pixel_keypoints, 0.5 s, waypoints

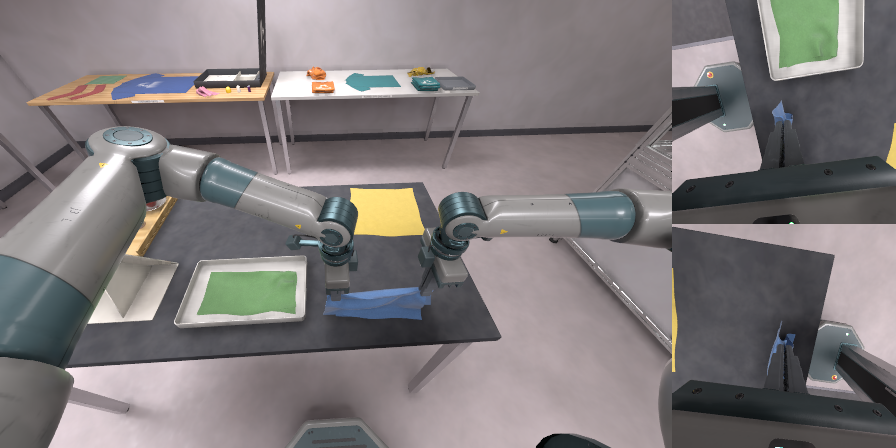R 229 168 633, 0 70 71, 6 71 -70, 3. L 0 177 623, 0 70 71, -5 -71 70, 3. Base. Camera 684, 0 -70 -71

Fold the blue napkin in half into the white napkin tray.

R593549571580580566583595559 L498555572498587566498602560 B499500500
